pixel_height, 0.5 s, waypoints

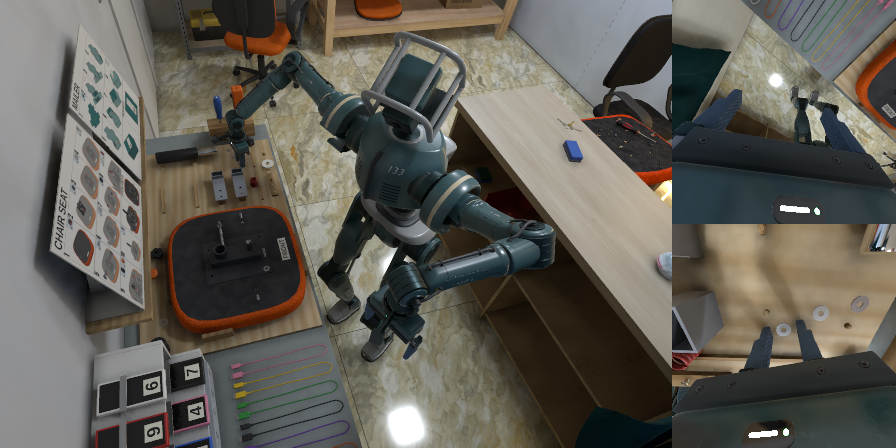R -303 1250 1297, 0 100 0, -52 0 85, 34. L 179 892 405, 0 100 0, -66 0 75, 110. Base. Camera 1277, 6 78 62, 100 -7 0

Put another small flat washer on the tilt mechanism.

R239160027500500500467 L387332385500500500500 B500500500
